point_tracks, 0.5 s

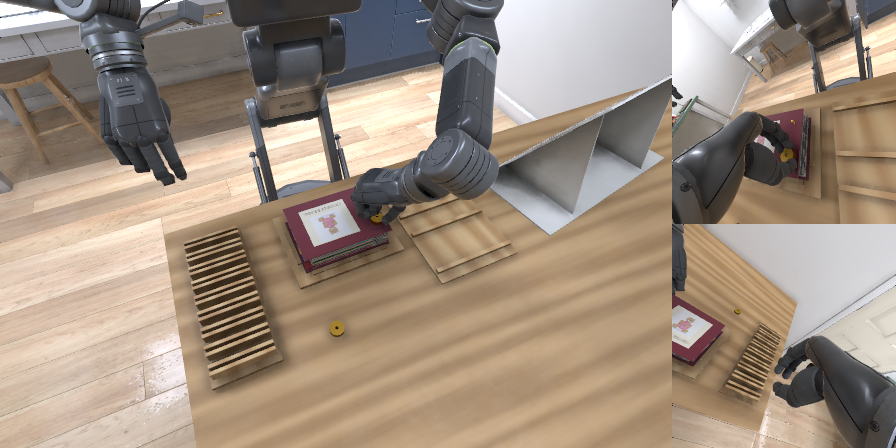R -240 -83 521, 0 62 79, 32 74 -59, 10, tips 15 34 124, 24 59 125, 7 59 125, -10 40 66, -22 39 60. L 77 -16 643, -2 60 80, 80 48 -35, 15, tips 17 -32 124, 23 -61 125, 6 -62 125, -10 -43 56, -22 -42 51. Base. Camera 556, 0 -62 -79
0: (136.2, 93.3, 0.427)
1: (172.0, 160.4, 0.530)
2: (173.0, 173.7, 0.512)
3: (0.015, 0.034, 0.124)
4: (0.024, 0.059, 0.125)
5: (0.007, 0.059, 0.125)
6: (-0.010, 0.040, 0.066)
7: (-0.022, 0.039, 0.060)
10: (385.7, 165.7, 0.548)
11: (385.3, 218.6, 0.637)
12: (369.0, 209.4, 0.650)
13: (0.017, -0.032, 0.124)
14: (0.023, -0.061, 0.125)
15: (0.006, -0.062, 0.125)
16: (-0.010, -0.043, 0.056)
17: (-0.022, -0.042, 0.051)
base: (0.000, 0.000, 0.000)

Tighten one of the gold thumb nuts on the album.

0: (136.1, 93.4, 0.427)
1: (172.0, 160.6, 0.530)
2: (173.0, 173.8, 0.512)
3: (0.016, 0.034, 0.125)
5: (0.007, 0.060, 0.125)
7: (-0.021, 0.039, 0.059)
10: (384.5, 165.7, 0.546)
11: (380.5, 216.9, 0.638)
12: (371.8, 211.0, 0.646)
13: (0.012, -0.043, 0.120)
14: (0.022, -0.056, 0.124)
15: (0.006, -0.055, 0.122)
17: (-0.021, -0.041, 0.051)
